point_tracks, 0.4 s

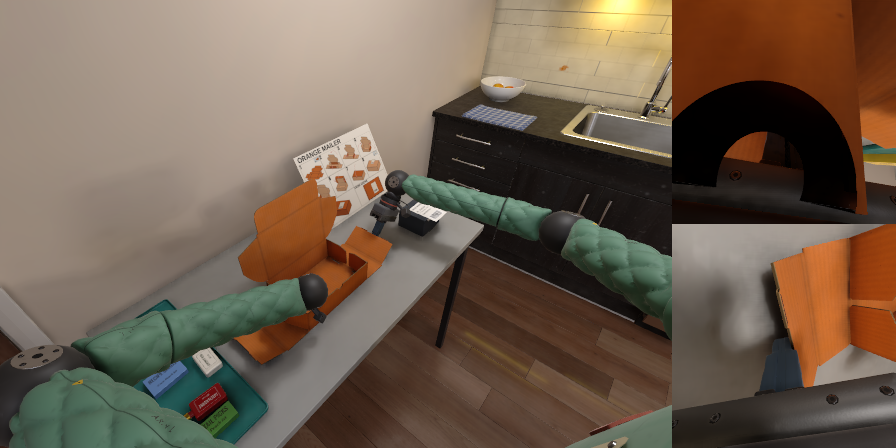R 136 47 1218, -37 90 24, -59 -3 -81, 0. L -161 224 996, -47 29 83, -69 46 -56, 2. Base. Camera 816, -4 -79 -61
0: (386.6, 205.6, 1.189)
1: (374.5, 236.3, 1.226)
2: (371.7, 236.3, 1.210)
10: (295.2, 295.1, 0.897)
11: (276.7, 302.1, 0.990)
12: (282.6, 297.6, 1.003)
base: (0.000, 0.000, 0.000)

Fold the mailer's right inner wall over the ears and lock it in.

0: (380.1, 201.0, 1.136)
1: (366.8, 233.0, 1.172)
2: (363.8, 232.9, 1.156)
10: (295.0, 296.5, 0.901)
11: (276.8, 303.3, 0.995)
12: (282.1, 299.2, 1.006)
